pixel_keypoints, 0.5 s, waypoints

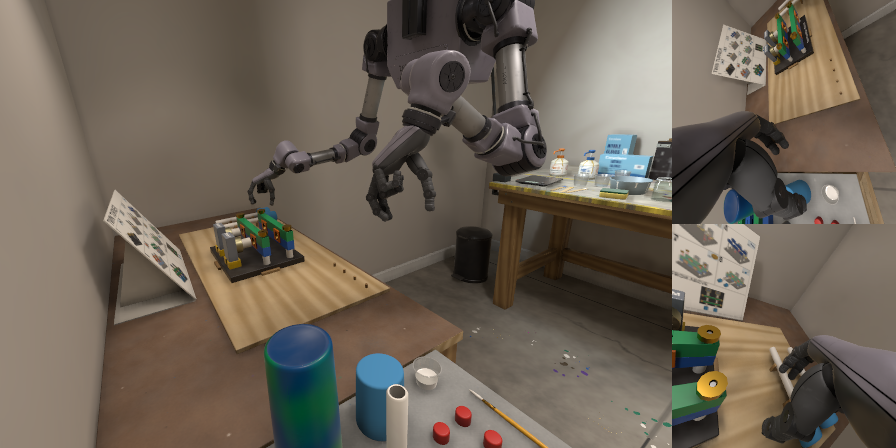R -294 -90 1292, -3 95 30, -97 -10 22, 63, tips 15 8 125, 24 86 126, 5 86 125, -11 40 66, -27 38 59. L 127 -27 581, 21 98 -3, 85 -20 -49, 65, tips 15 -7 125, 24 -86 125, 5 -87 125, -11 -40 66, -27 -37 60. Base. Camera 466, -5 -95 -32

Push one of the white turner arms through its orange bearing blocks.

R428422547438465560418465525t500500500i500499500m500501500r500500499l500500500 L555379500593468497547484502t500500500i500500500m500499500r500500499l500500500 B500500500
